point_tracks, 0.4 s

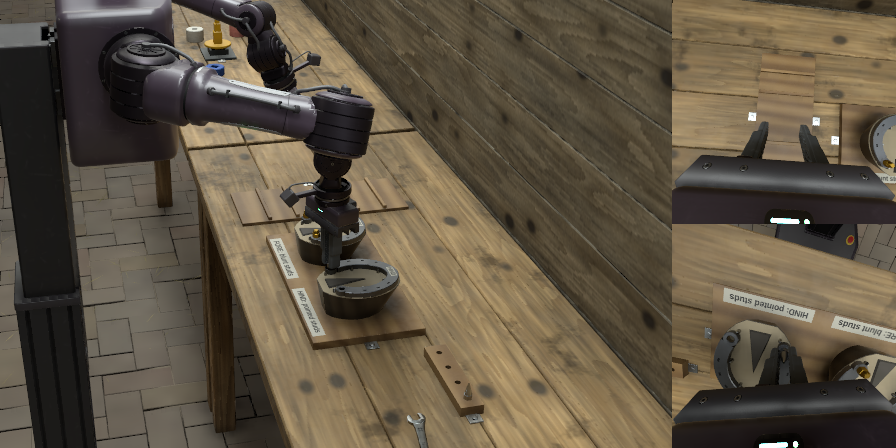R -9 65 1927, -2 90 44, -55 -38 74, 12. L -64 -199 2288, 40 77 50, 25 44 -86, 44. Camera 1029, 2 -89 -45
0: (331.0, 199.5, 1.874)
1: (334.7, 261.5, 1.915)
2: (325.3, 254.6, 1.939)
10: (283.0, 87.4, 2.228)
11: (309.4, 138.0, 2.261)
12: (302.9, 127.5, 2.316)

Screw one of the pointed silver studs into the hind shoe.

0: (330.9, 199.7, 1.872)
1: (336.6, 263.1, 1.909)
2: (323.1, 253.0, 1.943)
10: (282.9, 87.4, 2.228)
11: (309.3, 138.0, 2.260)
12: (302.8, 127.5, 2.315)
